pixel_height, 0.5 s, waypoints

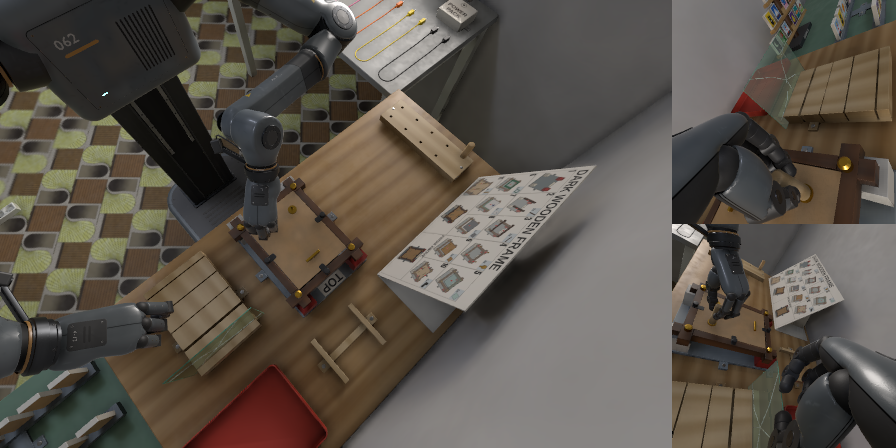R -285 558 23, 1 100 0, 97 -1 23, 9, tips 17 28 108, 25 64 109, 6 44 75, -13 40 66. L -139 691 249, 1 100 0, 4 0 100, 8, tips 17 -34 123, 25 -59 125, 6 -58 124, -13 -40 65. Base. Camera 805, 4 94 34, 100 -4 0

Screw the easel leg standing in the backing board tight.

R147323247500500500499t500500500i500500500m500500500r500500500 L264222114501614500492t503474489i499515494m500513494r500500496 B500500500
